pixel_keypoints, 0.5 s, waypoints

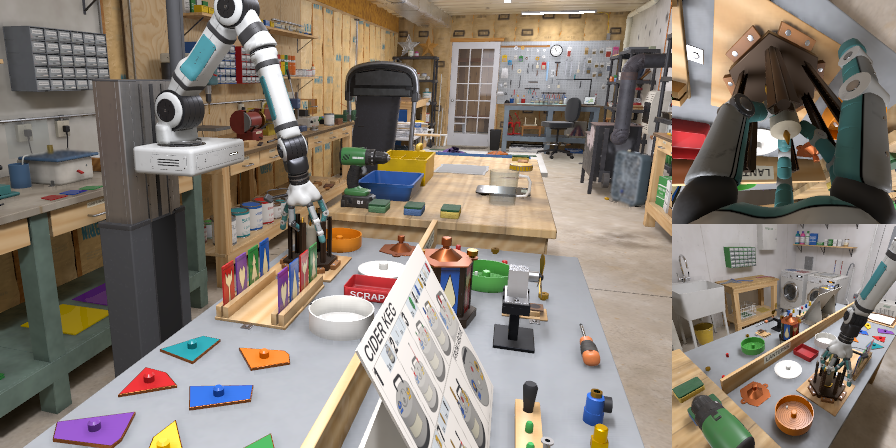R -79 13 1631, 17 90 40, 72 -39 57, 34, tips 0 -23 146, 91 -30 145, 15 21 146, -15 22 146, -91 -30 145. Base. Camera 554, 1 -97 -26

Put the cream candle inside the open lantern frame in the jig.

R465450500465512498480499502t500493500i503499498m504505500r496505500l497499498 B500500500
